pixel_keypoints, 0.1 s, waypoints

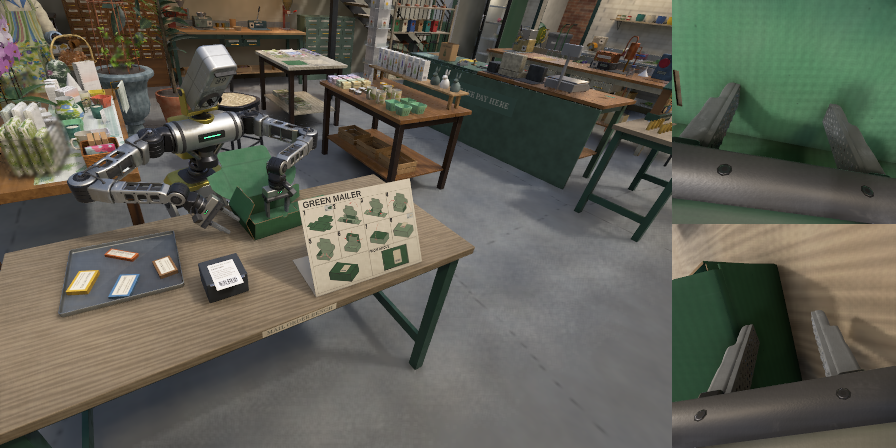R -381 2 1284, 69 49 54, -61 79 6, 48. L -242 -52 1450, -10 80 59, -80 29 -52, 75. Base. Camera 806, 7 -82 -56

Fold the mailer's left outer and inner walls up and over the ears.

R371471511407482504395508507 L441446504429488503452478507 B500500500
